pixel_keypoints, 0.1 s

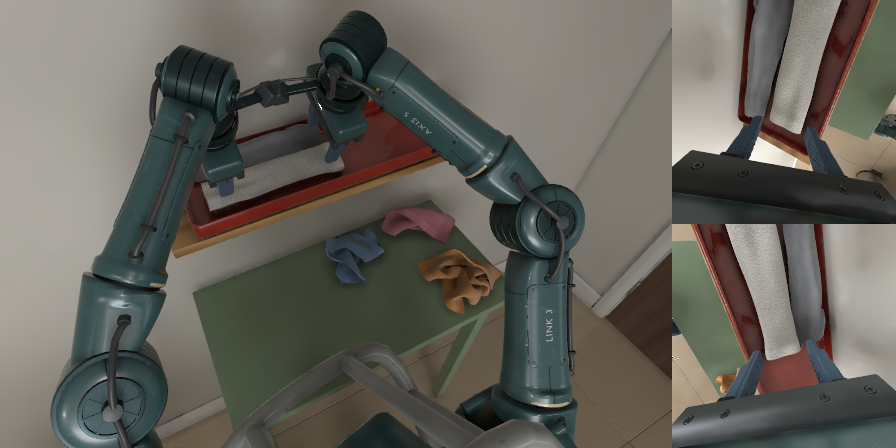R -21 -141 643, -20 28 94, -41 -90 18, 60. L -178 -83 591, -20 28 94, 40 90 -18, 60. Base. Camera 836, -1 -67 -75

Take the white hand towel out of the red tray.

R501306500496402500477339500 L374357499391452499373383499 B500500500
